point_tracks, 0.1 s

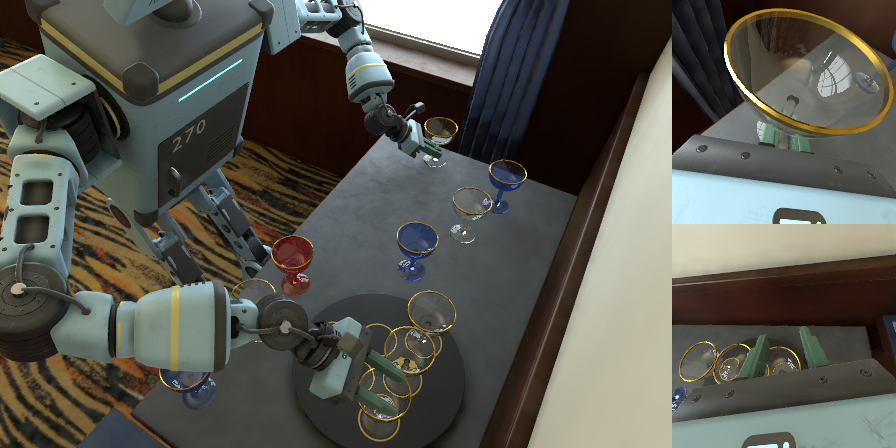R 84 252 710, 79 56 25, -30 70 -65, 44. L 299 -212 1397, 84 38 39, -1 74 -68, 12. Base. Camera 920, 0 -67 -74
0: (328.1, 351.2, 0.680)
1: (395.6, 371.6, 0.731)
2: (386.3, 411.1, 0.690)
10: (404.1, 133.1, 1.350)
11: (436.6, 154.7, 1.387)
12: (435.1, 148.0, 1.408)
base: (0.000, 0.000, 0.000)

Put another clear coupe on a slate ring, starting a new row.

0: (327.7, 351.7, 0.680)
1: (395.3, 371.7, 0.731)
2: (386.2, 411.3, 0.689)
10: (404.1, 133.2, 1.350)
11: (436.3, 154.6, 1.388)
12: (435.1, 148.7, 1.407)
